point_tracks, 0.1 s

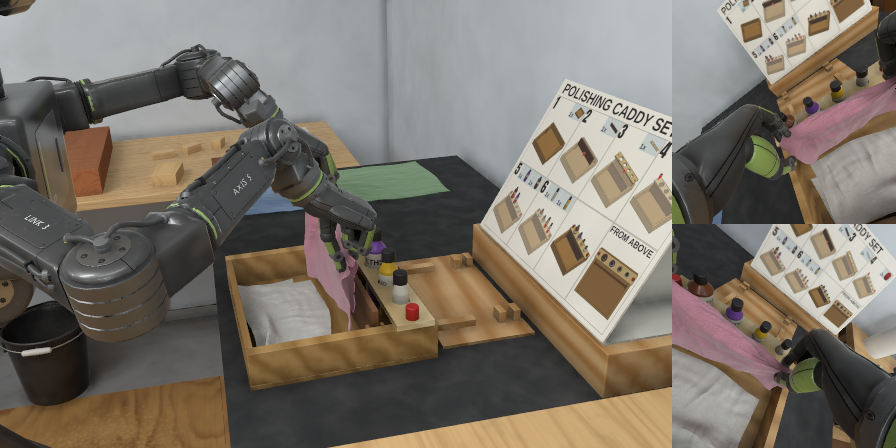R 17 56 1021, 3 90 44, 97 -13 21, 0, tips 15 38 125, 17 52 126, 6 45 63, -10 43 56, -22 42 51. L -46 -47 1185, 6 94 34, -97 13 -19, 30, tips 15 -24 124, 23 -69 126, 7 -69 125, -10 -40 66, -21 -39 59. Base. Camera 591, -5 -92 -39
0: (344.9, 185.6, 0.968)
1: (339.9, 262.0, 1.019)
2: (353.1, 260.1, 1.023)
3: (0.015, 0.038, 0.125)
4: (0.017, 0.052, 0.126)
5: (0.006, 0.045, 0.063)
6: (-0.010, 0.043, 0.056)
7: (-0.022, 0.042, 0.051)
10: (302.9, 125.9, 1.144)
11: (293.5, 197.3, 1.180)
12: (322.4, 193.7, 1.189)
13: (0.015, -0.024, 0.124)
14: (0.023, -0.069, 0.126)
15: (0.007, -0.069, 0.125)
16: (-0.010, -0.040, 0.066)
17: (-0.021, -0.039, 0.059)
base: (0.000, 0.000, 0.000)

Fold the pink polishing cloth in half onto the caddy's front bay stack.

0: (346.3, 187.0, 0.973)
1: (341.3, 263.0, 1.023)
2: (354.4, 261.1, 1.027)
3: (0.016, 0.051, 0.121)
4: (0.019, 0.039, 0.121)
6: (-0.011, 0.042, 0.056)
10: (307.4, 122.5, 1.144)
11: (298.1, 194.0, 1.179)
12: (326.7, 190.4, 1.189)
13: (0.015, -0.025, 0.124)
14: (0.023, -0.068, 0.126)
